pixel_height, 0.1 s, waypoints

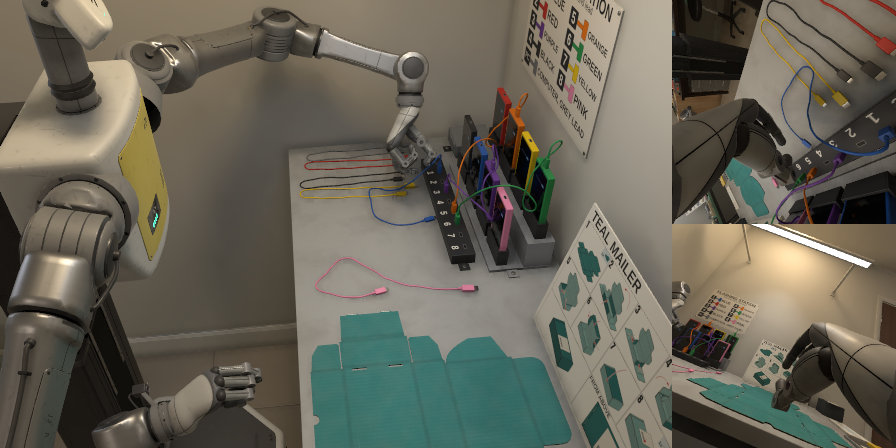R -175 925 664, 81 45 37, 47 -88 2, 9, tips 17 33 122, 18 68 124, 7 47 81, -11 44 71. L 167 906 1253, 56 70 -44, 83 -50 25, 7, tips 17 -34 122, 18 -68 124, 7 -47 80, -11 -44 71. Base. Camera 1025, -3 65 76, 100 4 0

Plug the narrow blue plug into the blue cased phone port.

R255384100501500499501t500500500i500500500m500500500r500500500 L418176109517526503501t500500500i500500500m500500500r500500501 B500500500
